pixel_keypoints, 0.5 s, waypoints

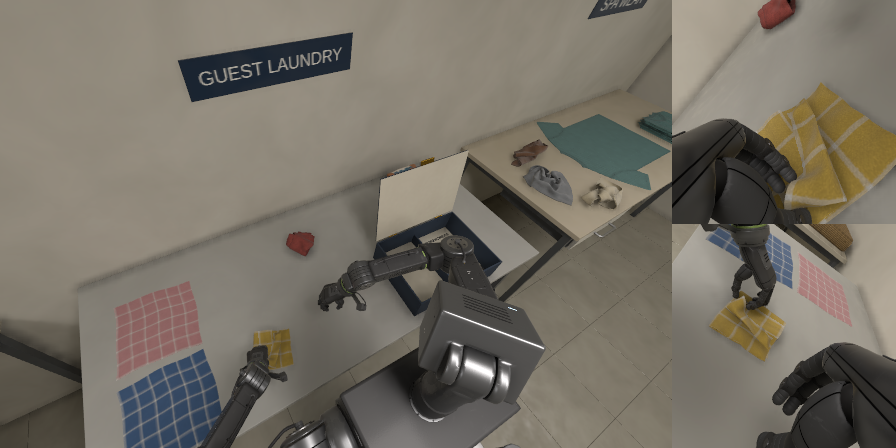R -12 276 1009, 6 63 77, -100 7 2, 24, tips 13 21 105, 17 58 105, 4 57 106, -11 58 102, -23 59 91. L -237 460 1020, -5 63 77, 20 76 -61, 22, tips 13 -21 105, 18 -56 105, 3 -56 105, -10 -57 102, -23 -58 92. Base. Camera 1116, 5 -64 -77

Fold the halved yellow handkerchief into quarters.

R493598500503622500487623500t500499500m500500500r500500499l500500500 L424687500429709505428698495t499491500i500510500m500509500r500509500l500510500 B500500500
